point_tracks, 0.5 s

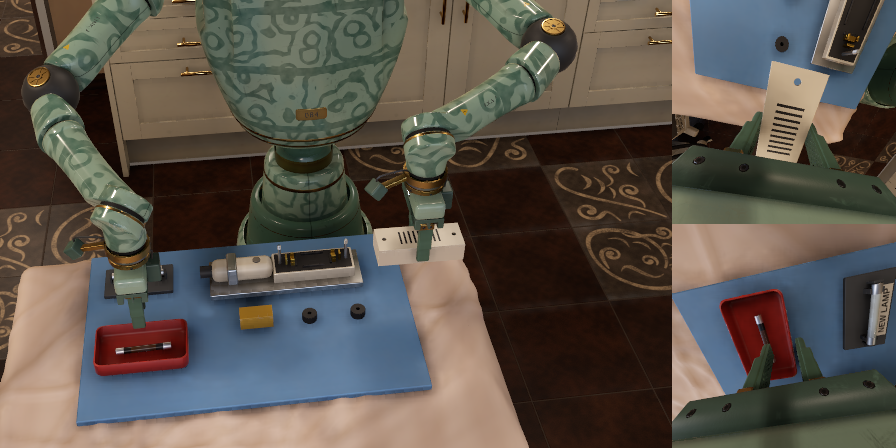R -323 144 1533, -2 77 64, -17 -64 75, 32. L 138 28 1562, -1 76 65, -13 -65 75, 56. Base. Camera 1949, 0 -76 -65
0: (128.3, 256.5, 1.456)
1: (137.7, 322.3, 1.513)
2: (137.4, 299.9, 1.553)
10: (423.1, 183.4, 1.484)
11: (413.6, 225.2, 1.591)
12: (422.5, 255.1, 1.534)
base: (0.000, 0.000, 0.000)

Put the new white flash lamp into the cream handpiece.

0: (125.7, 215.6, 1.537)
1: (134.7, 279.4, 1.595)
2: (135.0, 259.0, 1.634)
10: (422.9, 182.9, 1.484)
11: (413.7, 225.7, 1.589)
12: (422.0, 253.7, 1.536)
